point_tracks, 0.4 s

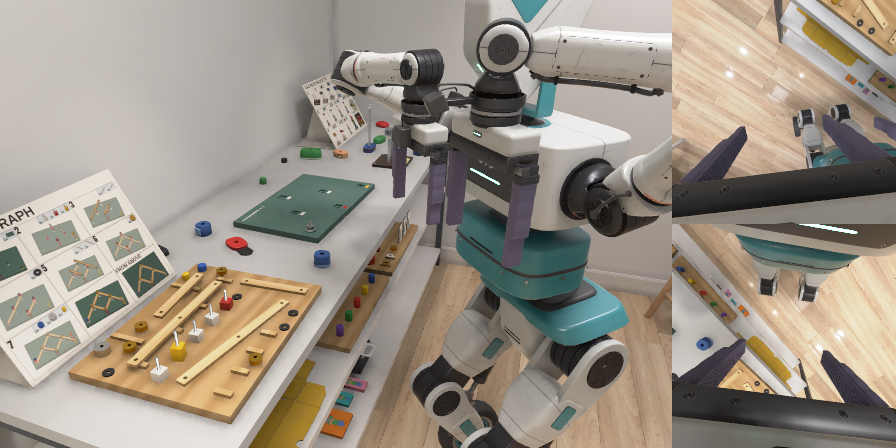R 155 -39 1011, 2 90 43, 35 40 -85, 128. L 208 16 740, 1 90 43, -35 -40 85, 128. Base. Camera 1442, -2 -90 -43
0: (417.1, 143.7, 0.960)
1: (397.0, 190.1, 1.074)
2: (433.3, 217.7, 0.948)
10: (489.4, 154.0, 0.688)
11: (451.9, 214.5, 0.802)
12: (512.8, 257.9, 0.677)
base: (0.000, 0.000, 0.000)

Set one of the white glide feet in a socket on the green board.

0: (417.2, 143.7, 0.960)
1: (397.1, 190.1, 1.074)
2: (433.3, 217.6, 0.949)
10: (489.3, 153.9, 0.688)
11: (451.9, 214.5, 0.803)
12: (512.9, 257.7, 0.677)
base: (0.000, 0.000, 0.240)
